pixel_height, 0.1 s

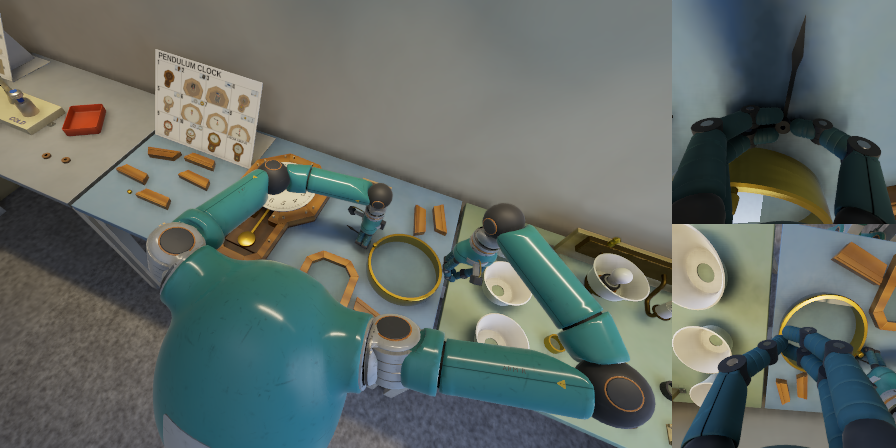R 355 708 348, -1 100 0, -98 -1 21, 0, tips 0 -4 145, 12 6 146, -12 4 147. L 171 909 569, 0 100 1, 52 -1 86, 8, tips 0 15 129, 12 -9 130, -12 -13 130. Base. Camera 907, 6 82 57, 100 -7 0

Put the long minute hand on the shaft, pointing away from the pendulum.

R455274200t500502500i500500499m500498499 L366238000500500500498t500498500i500500500m500502500 B500500500
